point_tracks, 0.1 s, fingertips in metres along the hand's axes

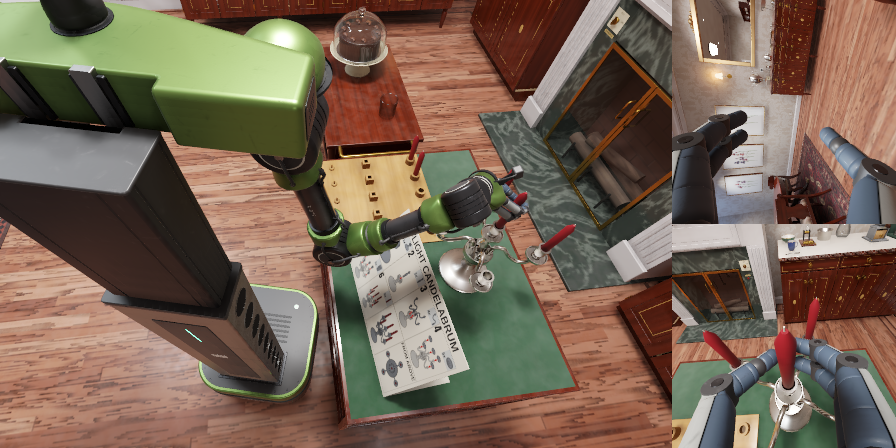R 427 -51 813, 83 21 51, 12 83 -54, 13, tips 0 -13 144, 12 16 146, -12 17 146. L -577 -402 1102, -12 -73 67, -1 67 74, 80, tips 0 49 146, 12 -48 147, -12 -48 147. Base. Camera 1817, 2 -53 -85
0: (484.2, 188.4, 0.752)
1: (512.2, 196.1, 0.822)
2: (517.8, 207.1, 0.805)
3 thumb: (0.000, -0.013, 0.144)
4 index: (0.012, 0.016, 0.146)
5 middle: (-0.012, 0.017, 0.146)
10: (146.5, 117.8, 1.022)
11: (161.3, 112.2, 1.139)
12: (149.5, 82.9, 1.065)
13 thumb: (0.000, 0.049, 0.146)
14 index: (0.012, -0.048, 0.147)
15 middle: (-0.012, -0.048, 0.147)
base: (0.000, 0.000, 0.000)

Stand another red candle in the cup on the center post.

0: (483.3, 189.3, 0.755)
1: (512.3, 199.0, 0.822)
2: (515.8, 205.7, 0.811)
3 thumb: (0.000, 0.000, 0.139)
4 index: (0.012, 0.004, 0.141)
5 middle: (-0.012, 0.004, 0.141)
10: (146.5, 117.8, 1.022)
11: (161.3, 112.2, 1.139)
12: (149.4, 82.9, 1.065)
14 index: (0.012, -0.048, 0.146)
15 middle: (-0.012, -0.048, 0.146)
